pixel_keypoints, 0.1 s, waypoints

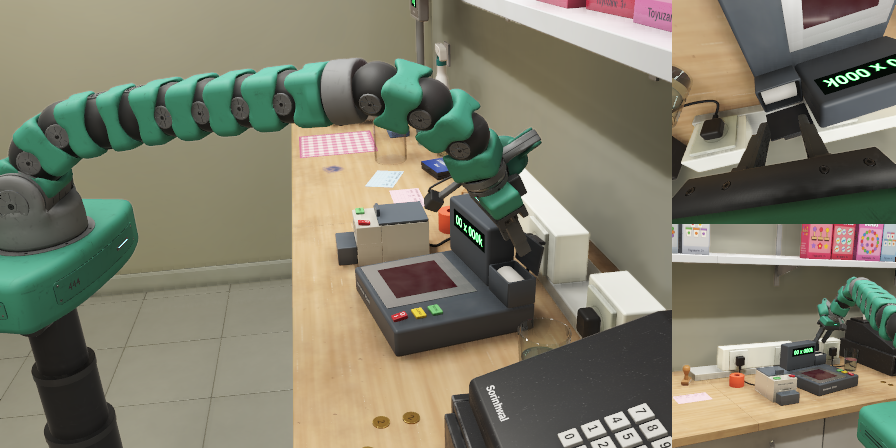R 283 24 1084, 47 70 53, -24 -48 85, 40. Camera 628, -7 -92 -39

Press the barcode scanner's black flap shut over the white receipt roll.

R651417499688517494671493496
